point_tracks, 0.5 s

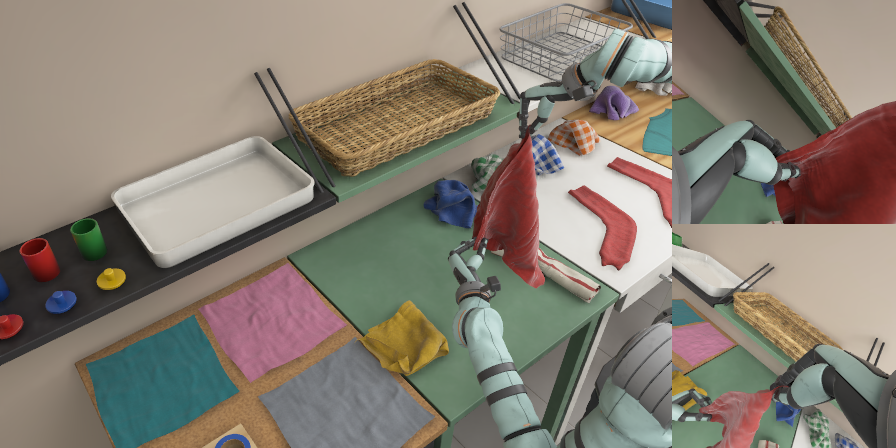R 349 -168 1084, -19 83 53, -65 -51 56, 0, tips 11 35 105, 17 40 105, 2 41 106. L 293 36 1198, 63 -62 47, 77 39 -51, 0, tips 14 -32 106, 19 -40 105, 7 -40 107. Base. Camera 1028, -4 -76 -65
0: (549.1, 69.1, 1.020)
1: (528.6, 134.2, 1.078)
2: (519.6, 129.6, 1.090)
3: (0.011, 0.035, 0.105)
4: (0.017, 0.040, 0.105)
5: (0.002, 0.041, 0.106)
10: (447.3, 279.6, 1.141)
11: (483.3, 242.5, 1.193)
12: (474.6, 238.5, 1.203)
13: (0.014, -0.032, 0.106)
14: (0.019, -0.040, 0.105)
15: (0.007, -0.040, 0.107)
base: (0.000, 0.000, 0.000)

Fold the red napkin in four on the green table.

0: (554.4, 70.4, 1.033)
1: (534.3, 134.8, 1.090)
2: (525.4, 130.4, 1.101)
3: (0.015, 0.054, 0.097)
4: (0.016, 0.026, 0.099)
5: (0.004, 0.033, 0.102)
10: (442.4, 273.8, 1.122)
11: (480.3, 242.5, 1.182)
12: (471.6, 238.3, 1.193)
13: (0.014, -0.054, 0.097)
14: (0.016, -0.028, 0.099)
15: (0.005, -0.032, 0.102)
